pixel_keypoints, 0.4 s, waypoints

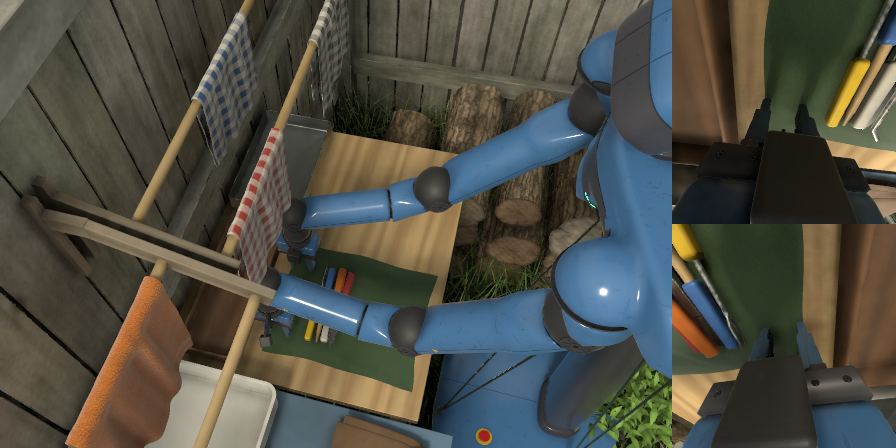R -84 98 1603, 5 53 85, -96 -21 19, 36. L -135 246 1512, 5 53 85, 96 20 -19, 37. Base. Camera 1423, -5 -53 -85

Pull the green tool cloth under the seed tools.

R461520501 L436621501454657501432649501 B500500500
